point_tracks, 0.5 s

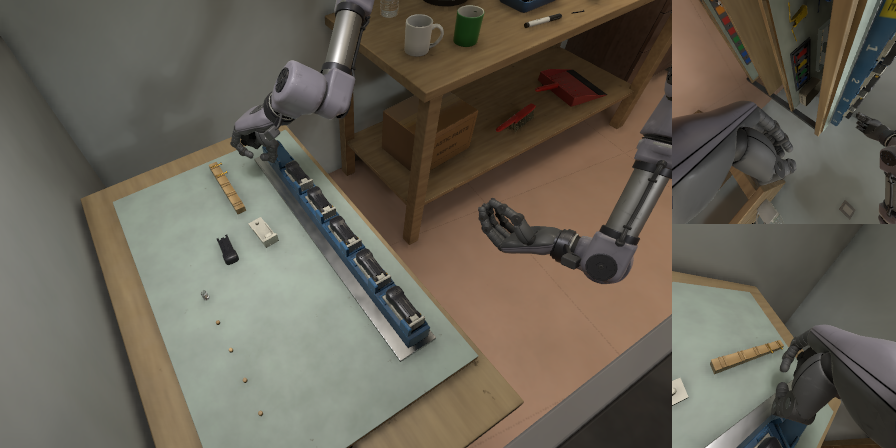R -168 -141 912, -2 63 77, -89 -36 27, 6, tips 16 30 108, 22 60 109, 5 43 74, -11 40 66, -27 38 59. L 309 -32 854, -59 -79 15, 46 -49 -74, 10, tips 15 -34 124, 22 -59 125, 5 -59 125, -12 -60 122, -31 -61 110. Base. Camera 707, -5 -62 -78
0: (248.9, 110.1, 0.819)
1: (262.0, 159.0, 0.908)
2: (251.6, 155.1, 0.916)
3: (0.016, 0.030, 0.108)
4: (0.022, 0.060, 0.109)
5: (0.005, 0.043, 0.074)
6: (-0.011, 0.040, 0.066)
7: (-0.027, 0.038, 0.059)
10: (528.7, 255.2, 0.836)
11: (494.5, 203.4, 0.843)
12: (483.7, 211.0, 0.865)
13: (0.015, -0.034, 0.124)
14: (0.022, -0.059, 0.125)
15: (0.005, -0.059, 0.125)
16: (-0.012, -0.060, 0.122)
17: (-0.031, -0.061, 0.110)
base: (0.000, 0.000, 0.000)

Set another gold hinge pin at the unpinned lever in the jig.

0: (219.6, 117.2, 0.859)
1: (228.9, 163.4, 0.948)
2: (226.4, 156.1, 0.961)
3: (0.016, 0.033, 0.108)
4: (0.022, 0.058, 0.109)
5: (0.005, 0.044, 0.074)
6: (-0.011, 0.039, 0.066)
7: (-0.027, 0.038, 0.060)
10: (528.5, 255.4, 0.835)
11: (494.3, 203.5, 0.842)
12: (483.5, 211.1, 0.864)
13: (0.015, -0.035, 0.124)
